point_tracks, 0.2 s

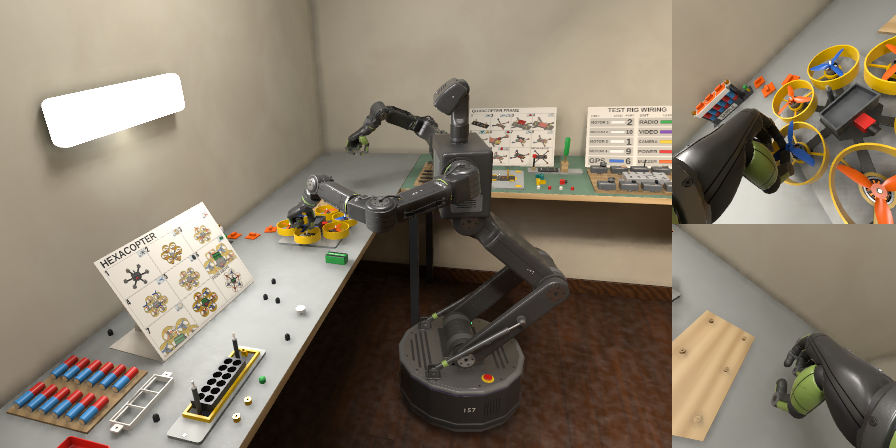R 97 -304 2161, 7 92 39, -91 -10 39, 11, tips 17 29 106, 18 65 108, 6 44 74, -10 40 66, -21 39 59. L -115 25 1767, 14 90 42, 87 9 -48, 0, tips 18 -36 106, 19 -54 108, 7 -44 65, -10 -42 57, -22 -41 53. Base. Camera 1590, -8 -92 -39
0: (355.4, 128.0, 2.114)
1: (360.0, 154.9, 2.155)
2: (353.6, 154.6, 2.167)
3: (0.017, 0.029, 0.106)
4: (0.018, 0.065, 0.108)
5: (0.006, 0.044, 0.074)
6: (-0.010, 0.040, 0.066)
7: (-0.021, 0.039, 0.059)
10: (297.8, 199.8, 1.717)
11: (305.8, 230.2, 1.763)
12: (301.1, 229.6, 1.772)
13: (0.018, -0.036, 0.106)
14: (0.019, -0.054, 0.108)
15: (0.007, -0.044, 0.065)
16: (-0.010, -0.042, 0.057)
17: (-0.022, -0.041, 0.053)
base: (0.000, 0.000, 0.000)

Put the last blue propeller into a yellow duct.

4: (0.017, 0.065, 0.108)
5: (0.006, 0.044, 0.073)
10: (298.0, 200.3, 1.718)
11: (305.9, 230.7, 1.764)
12: (301.3, 230.1, 1.773)
13: (0.018, -0.040, 0.104)
14: (0.020, -0.051, 0.106)
16: (-0.010, -0.042, 0.058)
